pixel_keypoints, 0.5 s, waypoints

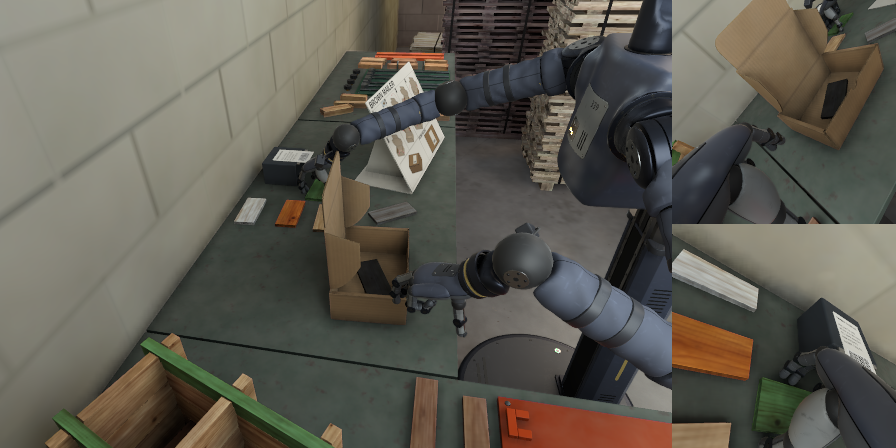R -60 -95 1342, 5 80 60, -84 -29 46, 71, tips 14 3 124, 23 89 126, 6 89 125, -9 40 66, -21 39 60. L 159 149 760, -5 78 62, 79 41 -45, 96, tips 15 12 123, 24 -106 124, 7 -106 125, -10 -40 66, -21 -39 59. Base. Camera 1528, -4 -82 -58

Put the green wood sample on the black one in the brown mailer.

R476401503490458506470449500t501502500i500492500m500492500r500500500l500500500 L605553501622656501562605501t500500500i500500500m500500500r500500500l500500499 B500500500
